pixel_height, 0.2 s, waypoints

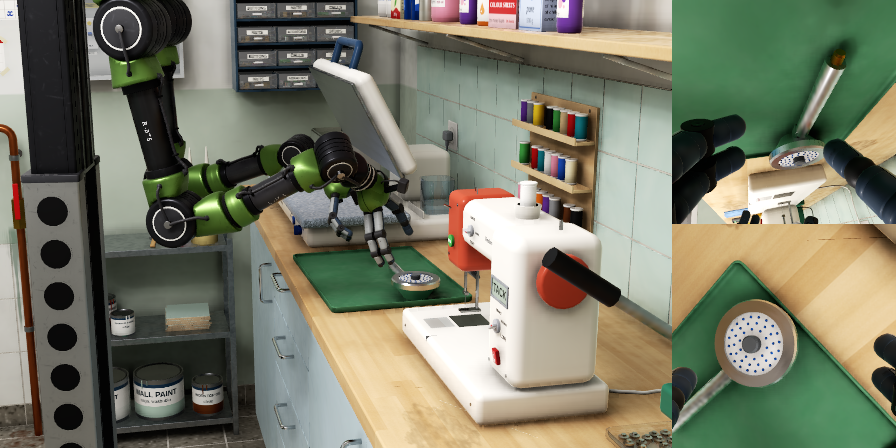R 117 489 1860, 41 91 4, -41 23 -88, 114, tips 0 -66 145, 12 65 147, -12 65 147. L 52 513 2085, 35 78 -51, 93 -24 27, 50, tips 0 34 145, 12 -33 146, -12 -32 147. Base. Camera 621, 0 23 97, 100 1 0

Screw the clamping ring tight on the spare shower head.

R386239143500500489499t500500500i500500500m500500500 L360227109500500500501t500501500i500500500m500500500 B500500500
